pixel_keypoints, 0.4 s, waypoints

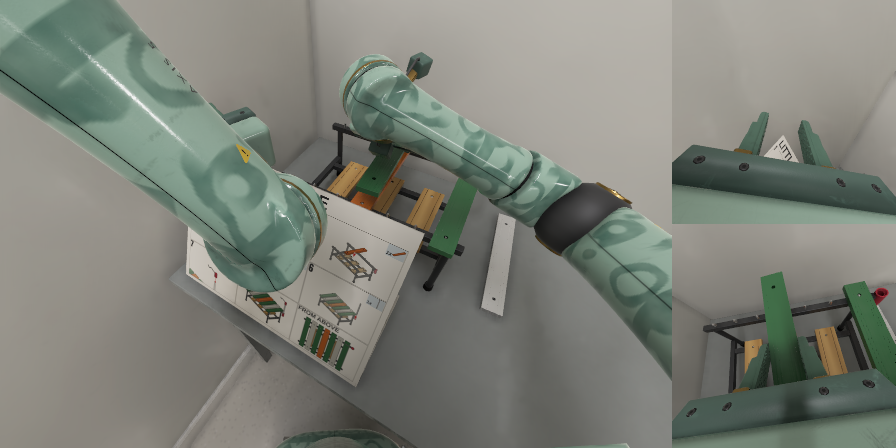R 113 -155 522, 31 -3 95, 89 36 -28, 39. L -179 -124 311, -62 -62 49, 79 -49 38, 43. Base. Camera 541, 0 -63 -78

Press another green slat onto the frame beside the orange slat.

R511357564519378547540390552 L386418500 B500500500
